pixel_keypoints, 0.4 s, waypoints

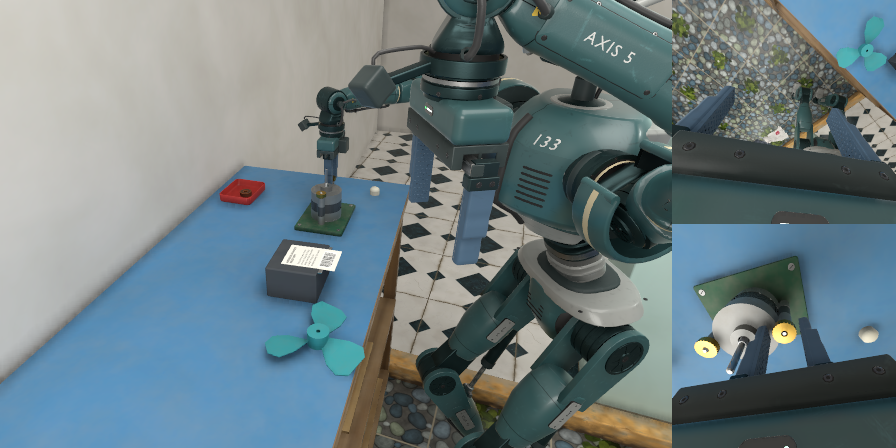R -13 -130 1300, -1 87 49, 28 -47 84, 35. L 101 -7 460, -2 87 49, -19 -49 85, 110. Base. Camera 635, 1 -87 -49

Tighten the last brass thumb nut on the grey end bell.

R494365500492430512495425489 L619303501580446501631542501 B500500500
